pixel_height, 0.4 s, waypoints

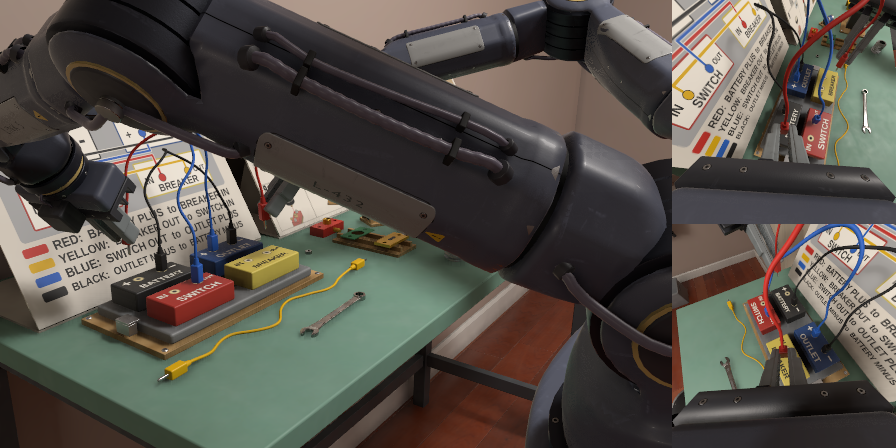R -88 251 872, -57 74 -35, -54 -1 84, 11. L -257 251 755, 25 72 64, 93 0 -36, 11. Base. Camera 374, 0 30 95, 100 0 0

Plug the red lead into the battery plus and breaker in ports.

R255224097496501504489 L127247095502499499489 B500500500
